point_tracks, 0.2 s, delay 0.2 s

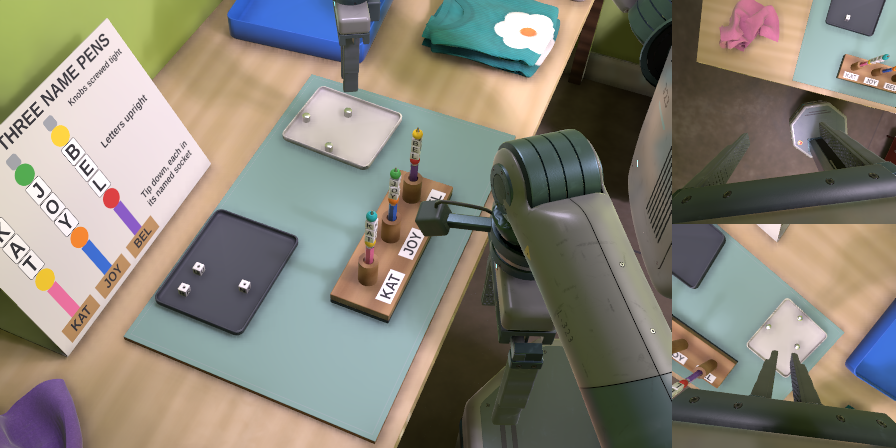R 23 -244 1461, 0 65 76, -9 -76 64, 23. L 166 130 888, 0 64 77, 3 -77 64, 128. Base. Camera 1098, 0 -64 -77
0: (349.1, 17.5, 1.369)
1: (349.9, 85.4, 1.447)
2: (347.2, 68.5, 1.474)
10: (517.4, 281.7, 0.795)
11: (492.7, 291.4, 0.935)
12: (505.3, 417.6, 0.840)
base: (0.000, 0.000, 0.000)

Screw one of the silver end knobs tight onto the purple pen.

0: (347.3, 41.1, 1.448)
1: (349.4, 103.7, 1.527)
2: (343.6, 87.6, 1.554)
10: (517.2, 281.7, 0.795)
11: (492.7, 291.4, 0.935)
12: (505.3, 417.6, 0.840)
